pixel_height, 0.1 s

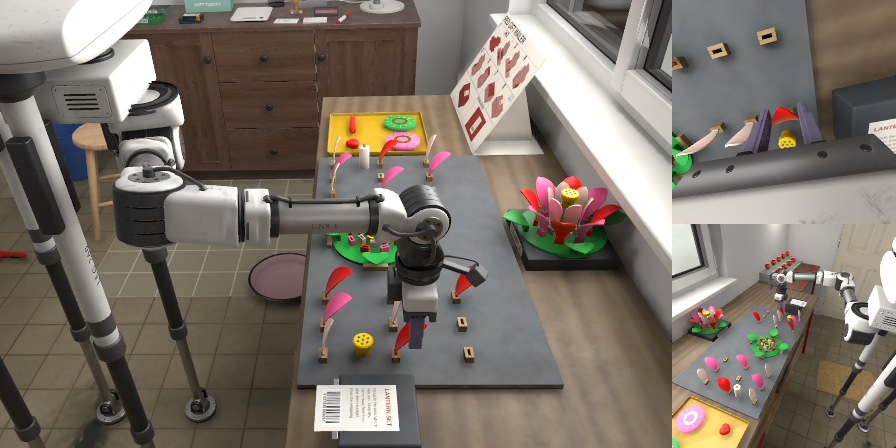R 105 657 639, 0 100 0, -3 0 -100, 36. Base. Camera 733, -2 57 82, 100 3 0

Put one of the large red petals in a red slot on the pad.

R413318100499499500497 B500500500
